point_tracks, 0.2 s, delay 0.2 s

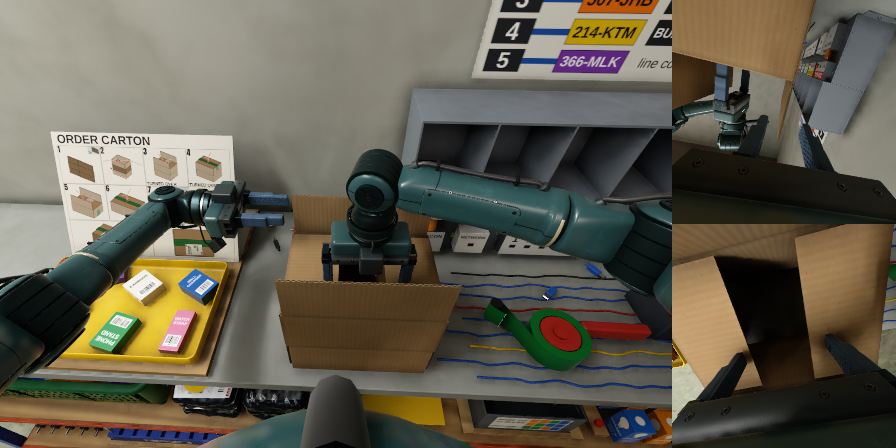R 50 97 552, 1 72 70, 100 0 -1, 110. L -104 -27 613, 100 3 -4, 5 -69 72, 44. Base. Head 0 44. Camera 655, 0 -72 -69
0: (369.8, 230.4, 0.469)
1: (325.9, 280.9, 0.553)
2: (404.1, 281.4, 0.551)
10: (214.8, 206.7, 0.618)
11: (281.6, 197.6, 0.637)
12: (275.7, 220.6, 0.590)
base: (0.000, 0.000, 0.000)
head: (-0.001, 0.769)

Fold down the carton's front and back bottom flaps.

0: (369.9, 231.6, 0.470)
1: (326.1, 281.7, 0.555)
2: (404.1, 282.3, 0.553)
10: (238.0, 206.6, 0.618)
11: (304.1, 197.5, 0.637)
12: (300.0, 220.5, 0.590)
